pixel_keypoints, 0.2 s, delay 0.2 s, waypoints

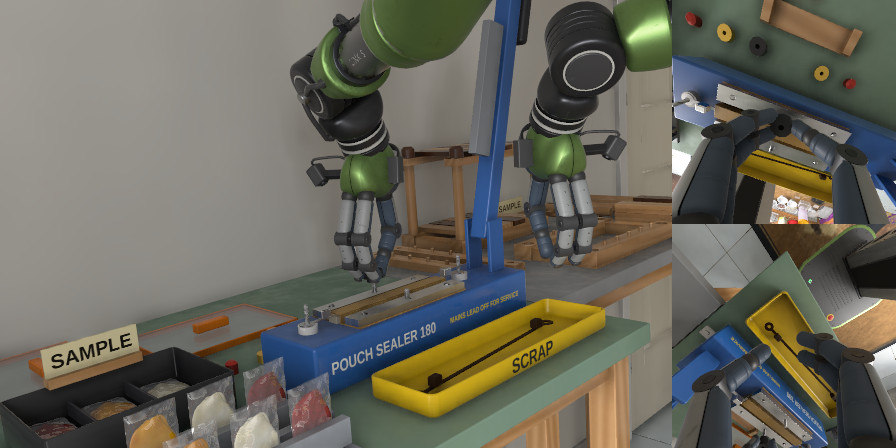R 260 30 823, 9 98 17, 20 15 -97, 28, tips 0 -23 145, 12 22 146, -12 22 146. L 45 52 848, 4 100 9, 56 -9 82, 13, tips 0 15 144, 12 -15 146, -12 -15 146. Base. Camera 292, -9 -98 -17

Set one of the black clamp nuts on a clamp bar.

R713386501707532503728544498t500500501i500500500m500500500 L534420503541565496532569509t500487494i500511496m500513495 B500500500
